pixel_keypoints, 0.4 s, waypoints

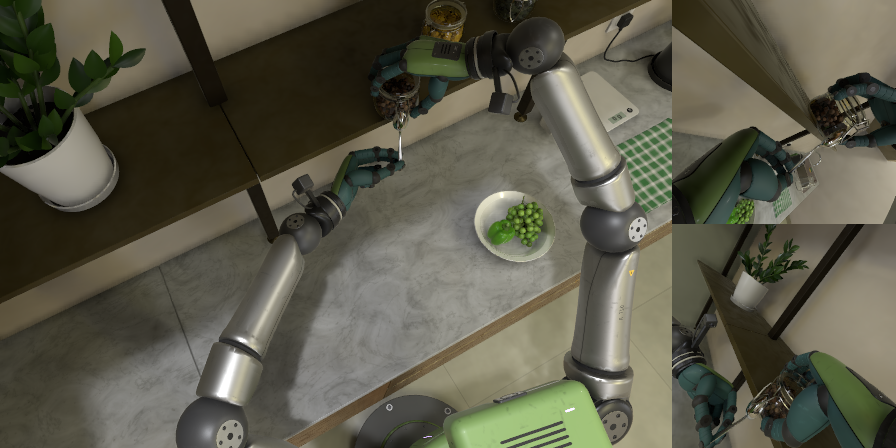R 102 -210 771, -38 33 87, -88 -42 -22, 62, tips 21 9 124, 23 84 124, 3 89 125, -14 88 121, -27 85 109. L 111 -113 844, 98 -21 -2, 15 78 -61, 0, tips 14 -41 124, 23 -54 125, 6 -51 126, -10 -43 56, -22 -42 51. Camera 2173, -5 -43 -90

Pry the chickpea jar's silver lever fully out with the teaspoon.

R594251532572331525539303530t497543489i498475497m501483498r501494500l500496500 L497428491562412489559402490t501469484i497513494m498521486r500500500l501501501
